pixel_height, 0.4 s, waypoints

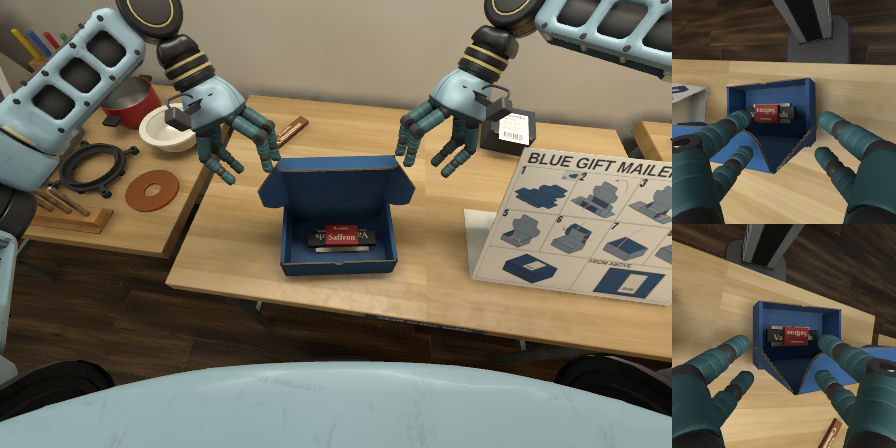R 148 361 327, -36 86 -38, -91 -40 -5, 58, tips 19 -37 131, 19 37 131, -19 37 131, -19 -37 131. L -140 362 315, 38 86 -35, -92 40 -1, 58, tips 18 37 131, 19 -37 131, -19 -37 131, -19 37 131. Base. Head 0 60. Camera 631, 0 87 49, 100 0 0

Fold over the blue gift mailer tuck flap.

R419162258500499503501t500501500i500500500r500500500 L254168257499500497501t500500500i500500500m500500500r500501500 B500500500
